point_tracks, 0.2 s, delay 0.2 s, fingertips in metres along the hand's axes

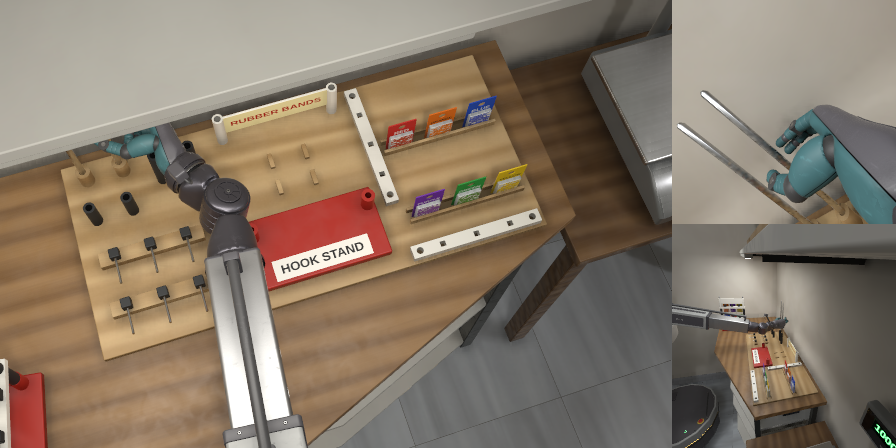R -350 -149 1284, -99 -8 7, 10 -94 32, 32, tips 15 24 122, 23 71 123, 6 71 123, -9 31 78, -19 32 71. Camera 1324, 1 -37 -93
0: (179.2, 128.6, 1.275)
1: (96.9, 138.6, 1.275)
2: (103.5, 106.8, 1.292)
3 thumb: (0.015, 0.024, 0.122)
4 index: (0.023, 0.071, 0.123)
5 middle: (0.006, 0.071, 0.123)
6 ring: (-0.009, 0.031, 0.078)
7 little: (-0.019, 0.032, 0.071)

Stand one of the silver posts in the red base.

0: (178.7, 128.9, 1.275)
1: (97.2, 134.5, 1.278)
2: (102.0, 111.5, 1.290)
3 thumb: (0.016, 0.034, 0.122)
4 index: (0.022, 0.064, 0.122)
5 middle: (0.004, 0.065, 0.122)
6 ring: (-0.009, 0.031, 0.079)
7 little: (-0.018, 0.032, 0.071)
